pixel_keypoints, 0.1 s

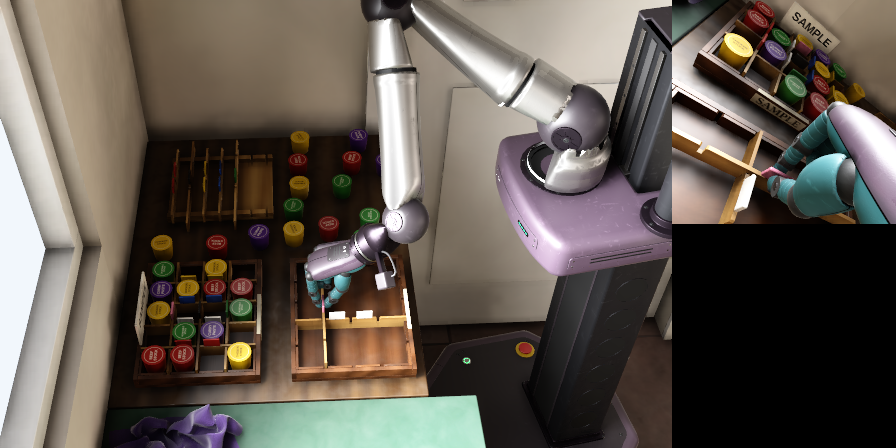R -22 137 1579, -11 69 71, -99 -10 -5, 0, tips 15 40 124, 16 53 125, 6 45 62, -10 43 56, -22 41 51. Base. Camera 1287, 0 -69 -72

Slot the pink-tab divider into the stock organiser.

R493551501492618502481616502t504522490i505477489m500499501r500499500l501500500 B500500500
